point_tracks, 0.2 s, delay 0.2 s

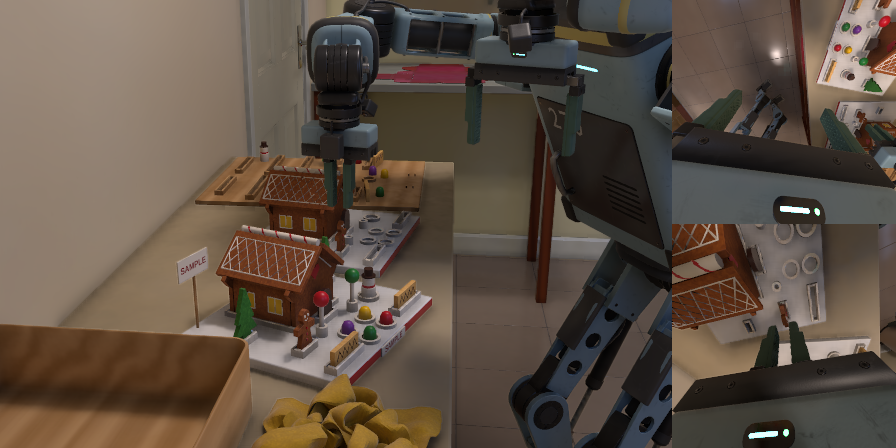R 7 -40 1266, 1 94 34, 94 11 -33, 16. L 227 -105 978, 1 94 34, -85 -17 50, 110. Base. Camera 501, -1 -94 -34
0: (338.3, 124.3, 1.225)
1: (328.6, 196.9, 1.272)
2: (349.7, 199.1, 1.260)
10: (525.8, 39.4, 0.938)
11: (469.6, 132.4, 1.011)
12: (571.4, 144.7, 0.946)
base: (0.000, 0.000, 0.000)

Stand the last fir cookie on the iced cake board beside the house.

0: (336.7, 85.5, 1.249)
1: (329.6, 156.7, 1.304)
2: (345.7, 161.5, 1.275)
10: (525.8, 39.5, 0.938)
11: (469.6, 132.4, 1.011)
12: (571.4, 144.7, 0.946)
